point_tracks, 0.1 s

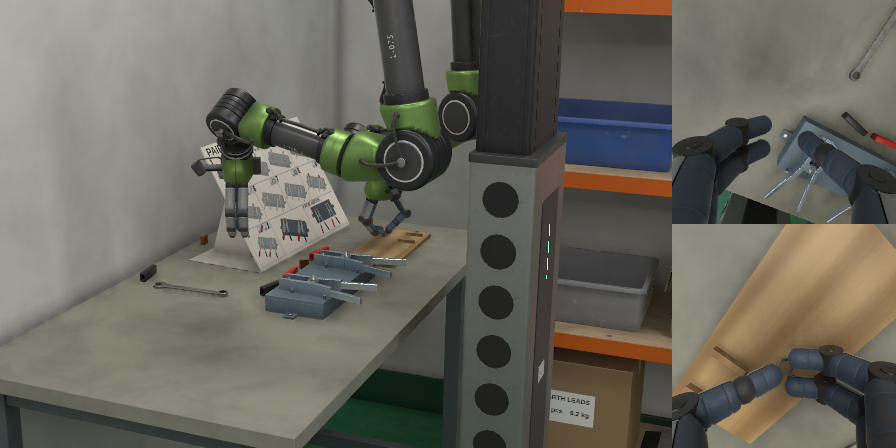R 114 23 2467, 5 95 30, -93 16 -34, 3, tips 0 -10 129, 12 12 131, -12 7 130. L -182 4 1997, 0 96 28, 0 -28 96, 22, tips 0 21 146, 12 -19 147, -12 -19 146. Base. Camera 1549, 0 -96 -28
0: (382.5, 183.3, 2.431)
1: (388.7, 232.3, 2.471)
2: (379.8, 233.8, 2.464)
3: (0.000, -0.010, 0.129)
4: (0.012, 0.012, 0.131)
5: (-0.012, 0.007, 0.130)
10: (236.9, 162.9, 1.963)
11: (239.3, 222.0, 2.017)
12: (237.3, 228.4, 1.976)
13: (0.000, 0.021, 0.146)
14: (0.012, -0.019, 0.147)
15: (-0.012, -0.019, 0.146)
base: (0.000, 0.000, 0.000)

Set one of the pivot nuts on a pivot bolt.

0: (382.5, 183.3, 2.431)
1: (388.2, 232.4, 2.471)
2: (380.3, 233.8, 2.464)
3: (0.000, -0.010, 0.130)
4: (0.012, 0.008, 0.128)
5: (-0.012, 0.008, 0.129)
10: (237.0, 162.9, 1.963)
11: (239.4, 222.1, 2.017)
12: (237.3, 228.4, 1.976)
14: (0.012, -0.019, 0.146)
15: (-0.012, -0.019, 0.147)
